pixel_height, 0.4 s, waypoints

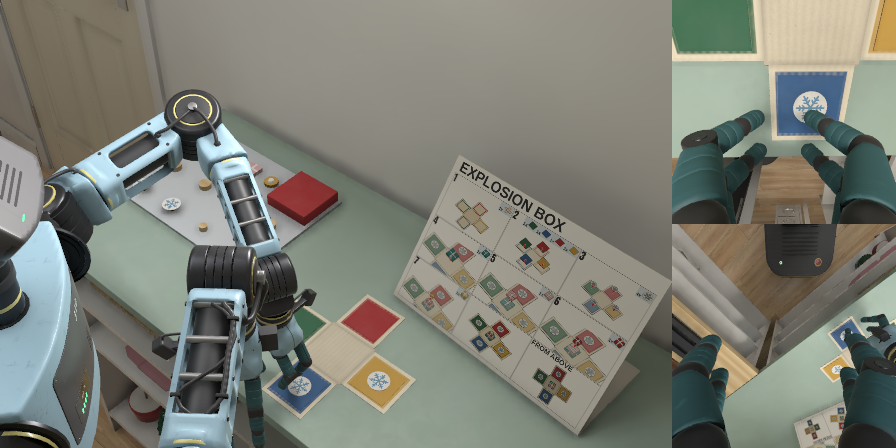R -121 827 568, 0 100 0, -15 0 99, 112, tips 19 -66 131, 19 66 131, -19 66 131, -19 -66 131. L -96 1076 795, 1 100 0, 75 -1 -67, 36, tips 19 26 131, 19 -26 131, -19 -25 131, -19 26 131. Base. Camera 1121, 0 68 73, 100 0 0

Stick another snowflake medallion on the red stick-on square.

R238394294500500500500 L249287073500500500502t500501500i500499500m500499500r500501500
